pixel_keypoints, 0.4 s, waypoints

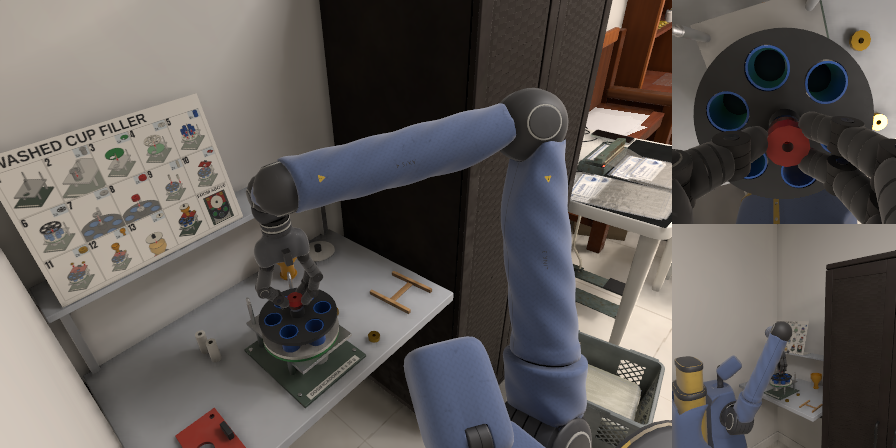R -93 157 976, 12 82 56, 91 -32 27, 21, tips 0 -22 176, 15 20 177, -15 22 177. Base. Camera 838, -10 -84 -54

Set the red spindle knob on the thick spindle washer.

R446540504452604512462606491t500512496i500490496m500489496
